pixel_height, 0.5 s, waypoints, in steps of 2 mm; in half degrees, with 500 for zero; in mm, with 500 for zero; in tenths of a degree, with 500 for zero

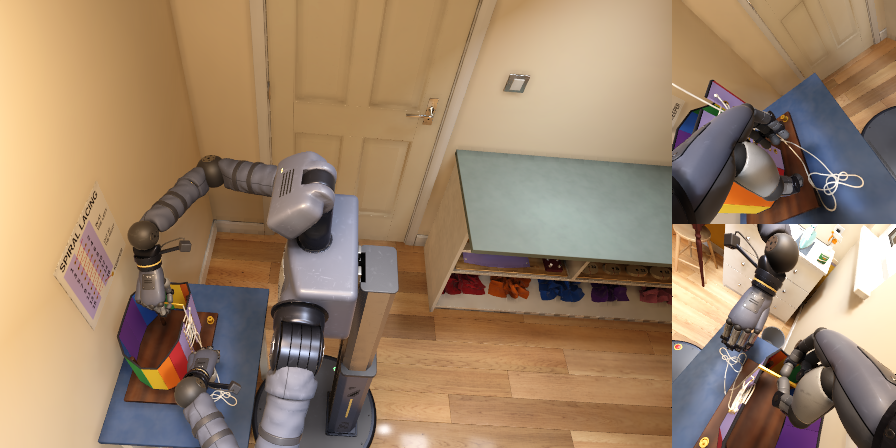R -358 1210 637, 16 98 9, -1 10 -100, 0, tips 18 37 106, 19 52 108, 7 44 66, -10 42 58, -22 41 53. L -247 1380 525, 0 100 10, 1 10 -99, 50, tips 15 -14 124, 21 -79 125, 4 -79 125, -12 -80 122, -28 -82 109. Base. Camera 1600, 6 79 61, 100 -7 0

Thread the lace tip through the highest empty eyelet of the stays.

R169304195499500501501t501502499i501497498m499500501r500499502l501499502 L213370111500500500501t500500499i500499500m500500500r500501500l501500500 B500500500
